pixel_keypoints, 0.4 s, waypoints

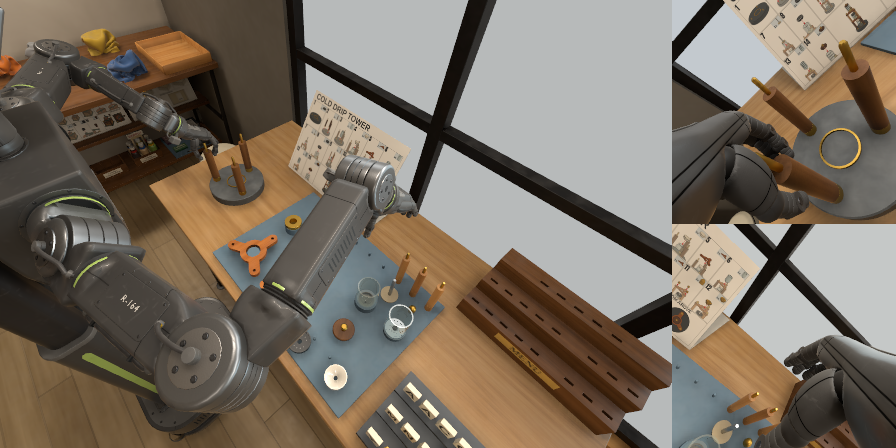R 98 -7 628, -3 62 78, 74 -51 44, 81, tips 13 -10 103, 18 89 104, 3 90 105, -11 90 102, -24 88 86. L -424 -228 1022, -4 64 77, -75 49 -45, 32, tips 13 -17 104, 20 -62 105, 5 -62 105, -9 -34 55, -18 -33 50. Base. Camera 820, 3 -62 -78

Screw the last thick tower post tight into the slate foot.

R559429500531514500564476500 L360347497367402496376388502t500500500i500500500l500500500 B500500500
